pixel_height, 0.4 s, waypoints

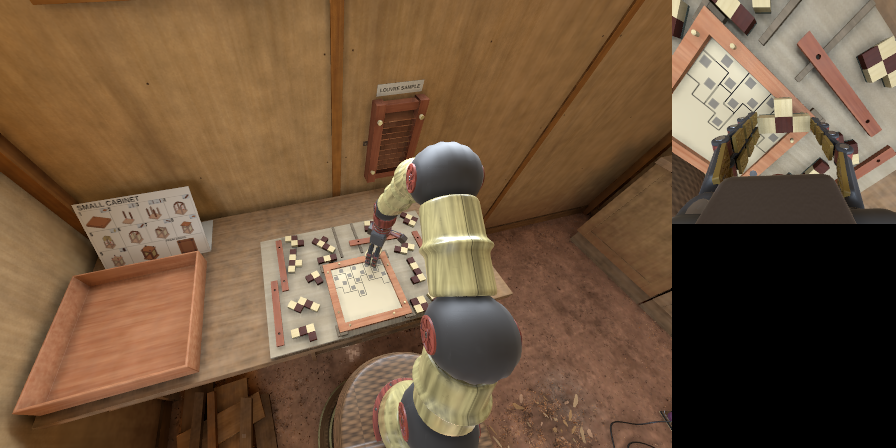R 163 875 555, -1 100 1, 47 0 88, 82. Base. Camera 966, 0 77 63, 100 0 0

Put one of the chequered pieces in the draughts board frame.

R384262088499431499491 B500500500
